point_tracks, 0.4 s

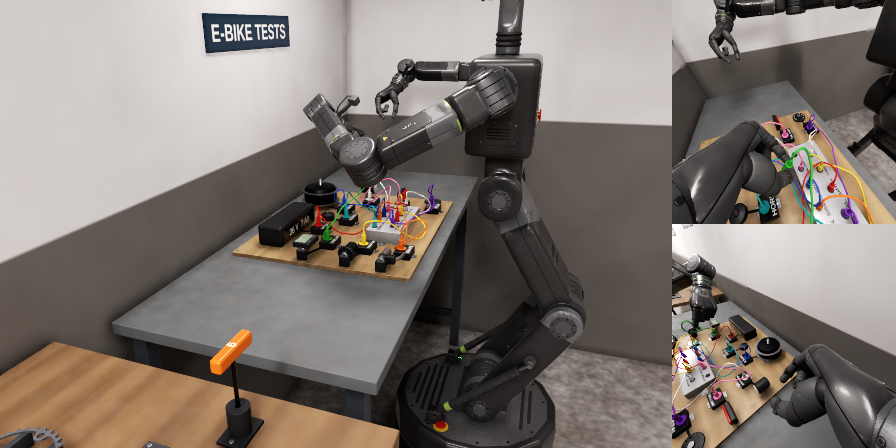R 197 -409 1945, 10 96 -24, -99 7 -14, 12, tips 15 28 124, 15 66 125, 6 43 74, -10 40 66, -21 39 59. L 98 -196 1574, 48 87 12, -39 33 -86, 1, tips 14 -35 124, 16 -58 125, 7 -45 62, -10 -44 55, -22 -42 51. Base. Camera 1421, -2 -94 -35
0: (383.2, 86.2, 1.975)
1: (391.4, 114.6, 1.948)
2: (383.0, 115.0, 1.943)
3: (0.015, 0.028, 0.124)
4: (0.015, 0.066, 0.125)
5: (0.006, 0.043, 0.074)
6: (-0.010, 0.040, 0.066)
7: (-0.021, 0.039, 0.059)
10: (348.3, 123.7, 1.559)
11: (365.8, 159.6, 1.565)
12: (368.1, 158.0, 1.583)
13: (0.014, -0.035, 0.124)
14: (0.016, -0.058, 0.125)
15: (0.007, -0.045, 0.062)
16: (-0.010, -0.044, 0.055)
17: (-0.022, -0.042, 0.051)
base: (0.000, 0.000, 0.000)

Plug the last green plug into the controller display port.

0: (383.2, 86.2, 1.975)
1: (391.4, 114.6, 1.948)
2: (383.0, 115.0, 1.944)
3: (0.015, 0.027, 0.124)
4: (0.015, 0.067, 0.125)
7: (-0.021, 0.040, 0.059)
10: (362.0, 135.8, 1.651)
11: (378.1, 169.4, 1.641)
12: (381.5, 168.0, 1.656)
13: (0.017, -0.057, 0.115)
14: (0.020, -0.037, 0.116)
15: (0.007, -0.045, 0.063)
16: (-0.010, -0.043, 0.055)
